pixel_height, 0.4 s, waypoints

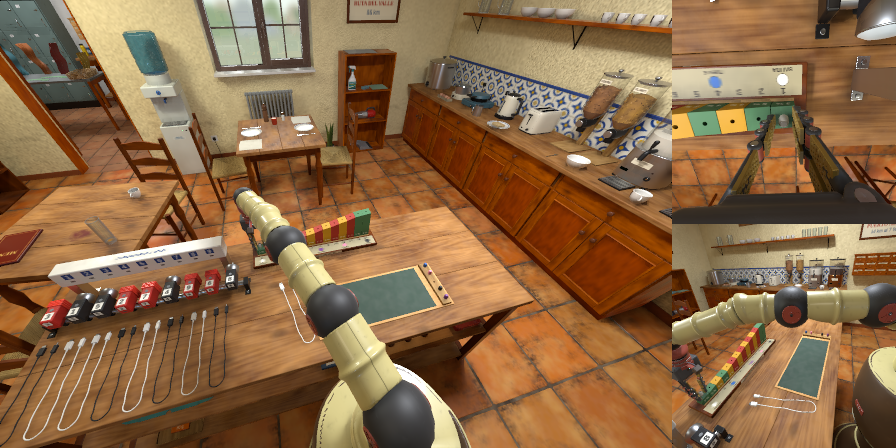R -362 864 776, 1 100 1, -97 1 -26, 28. Base. Camera 946, 0 69 73, 100 -1 0

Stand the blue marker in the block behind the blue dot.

R258238119 B500500500
